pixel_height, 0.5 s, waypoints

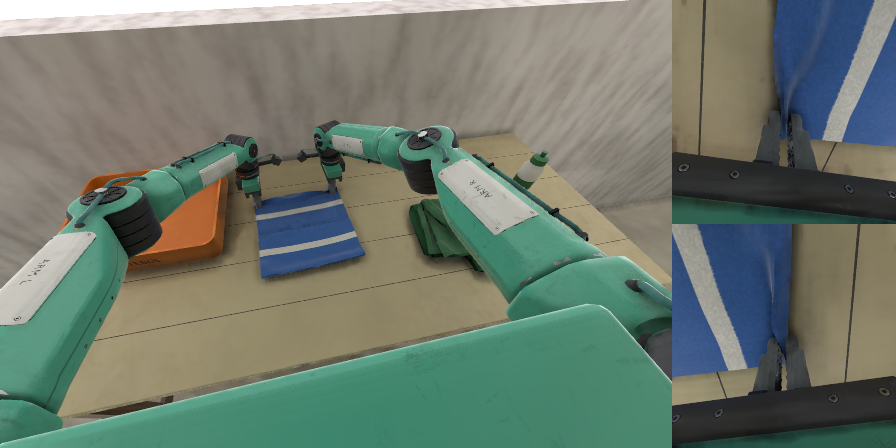R -15 643 656, 2 100 -6, -27 6 96, 6. L -262 643 590, 2 100 -7, 27 -7 -96, 8. Base. Head -12 52. Camera 658, 0 79 61, 100 0 0

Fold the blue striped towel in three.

R331190011500500500494 L258204010500500500499 B500500500
